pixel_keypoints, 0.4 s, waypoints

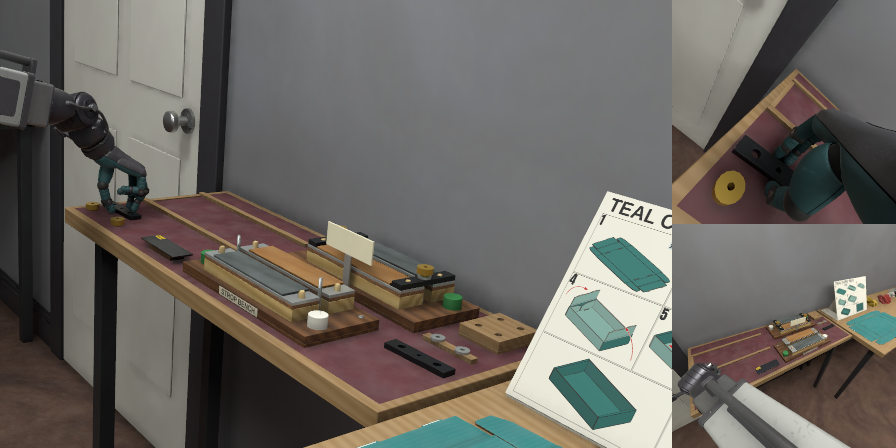R -435 -37 1823, -9 95 28, 74 -13 66, 29, tips 15 26 122, 23 70 123, 6 70 123, -9 32 78, -19 32 70. Base. Camera 527, 9 -96 -28

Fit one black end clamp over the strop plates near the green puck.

R288386500281474504293472497t500503500i500494500m500494500r500500499l500500501 B500500500
